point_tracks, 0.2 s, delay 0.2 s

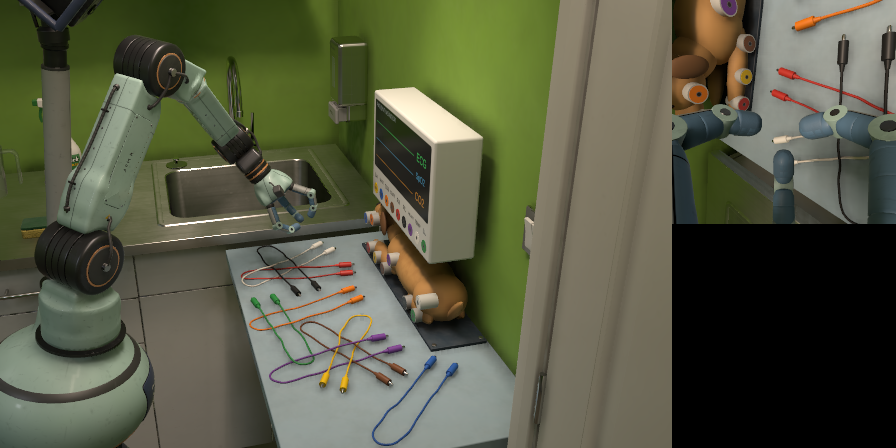R -76 -3 1769, 64 72 27, -75 51 41, 32, tips 0 -28 133, 19 11 133, -19 11 133. Camera 887, -1 -90 -43
0: (269.6, 184.5, 1.737)
1: (311.2, 216.0, 1.759)
2: (295.0, 227.3, 1.780)
3: (0.000, -0.028, 0.133)
4: (0.019, 0.011, 0.133)
5: (-0.019, 0.011, 0.133)

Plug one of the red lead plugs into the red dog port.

0: (287.6, 211.5, 1.768)
1: (325.8, 241.0, 1.809)
2: (311.7, 251.3, 1.818)
3: (0.000, -0.020, 0.132)
4: (0.016, 0.009, 0.132)
5: (-0.016, 0.009, 0.132)
